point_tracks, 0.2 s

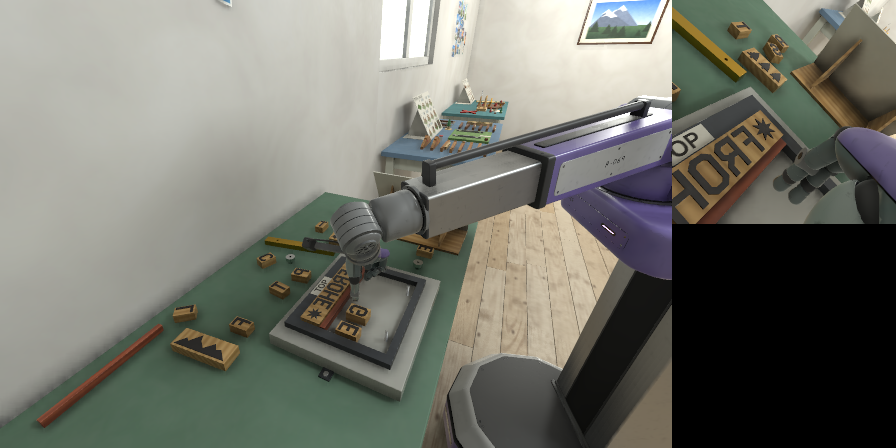R 51 131 686, 1 88 47, 29 -46 84, 55, tips 15 12 122, 24 82 123, 6 82 123, -8 30 75, -18 31 68. Base. Camera 536, -1 -88 -48
0: (360.1, 235.5, 0.629)
1: (354.6, 294.6, 0.654)
2: (362.4, 273.0, 0.718)
3: (0.015, 0.012, 0.122)
4: (0.024, 0.082, 0.123)
5: (0.006, 0.082, 0.123)
6: (-0.008, 0.030, 0.075)
7: (-0.018, 0.031, 0.068)
base: (0.000, 0.000, 0.000)

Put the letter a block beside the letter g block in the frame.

0: (357.4, 217.8, 0.681)
1: (358.2, 273.5, 0.705)
2: (354.0, 254.4, 0.771)
4: (0.024, 0.083, 0.123)
5: (0.007, 0.082, 0.123)
6: (-0.009, 0.031, 0.078)
7: (-0.018, 0.032, 0.070)
